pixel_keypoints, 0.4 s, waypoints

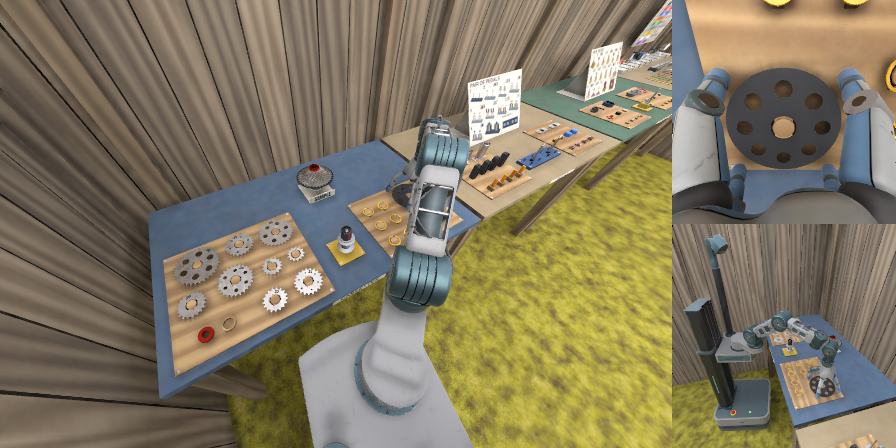R 310 -130 956, 0 65 76, -96 -20 17, 160, tips 0 -93 158, 93 0 158, 0 93 158, -93 0 158. Base. Camera 673, 0 -65 -76

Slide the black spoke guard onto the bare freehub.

R581420510i500500500r500500500 B500500500
